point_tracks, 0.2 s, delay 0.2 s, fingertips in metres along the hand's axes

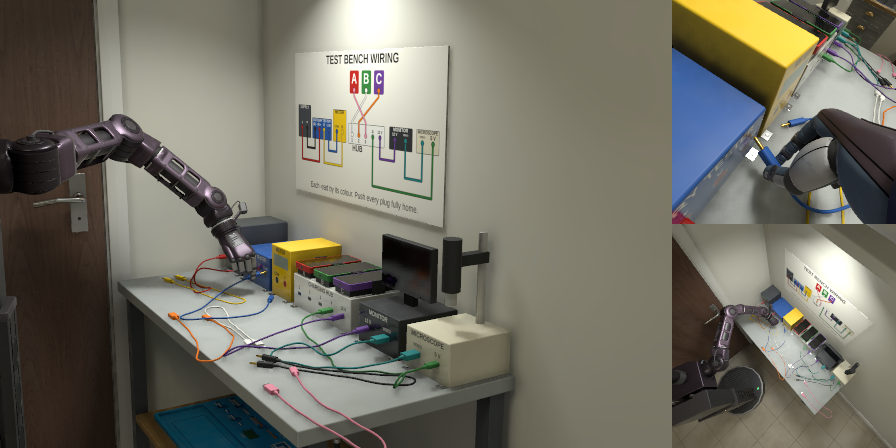R -210 125 1889, 17 87 46, 58 29 -76, 0, tips 18 30 104, 13 48 106, 5 38 53, -9 36 47, -18 35 43. Base. Camera 523, 0 -98 -19
0: (238.4, 231.4, 1.834)
1: (247.3, 272.5, 1.897)
2: (251.5, 275.3, 1.882)
3 thumb: (0.018, 0.030, 0.104)
4 index: (0.013, 0.048, 0.106)
5 middle: (0.005, 0.038, 0.053)
6 ring: (-0.009, 0.036, 0.047)
7 little: (-0.018, 0.035, 0.043)
base: (0.000, 0.000, 0.000)

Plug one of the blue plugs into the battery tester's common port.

0: (238.4, 231.4, 1.834)
1: (247.3, 272.5, 1.897)
2: (251.4, 275.3, 1.881)
3 thumb: (0.014, 0.038, 0.101)
4 index: (0.015, 0.039, 0.103)
7 little: (-0.018, 0.034, 0.044)
